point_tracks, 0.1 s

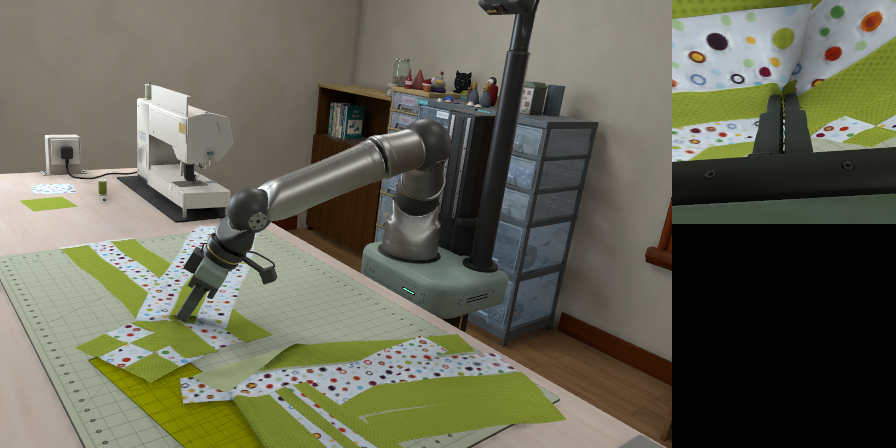R -267 156 1030, -55 80 23, 2 29 -96, 2. Camera 497, 10 -95 -29
0: (218.7, 257.9, 1.003)
1: (185.6, 308.7, 1.040)
2: (182.8, 314.0, 1.020)

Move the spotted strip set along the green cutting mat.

0: (218.3, 258.8, 1.003)
1: (185.5, 309.8, 1.040)
2: (182.9, 314.8, 1.021)
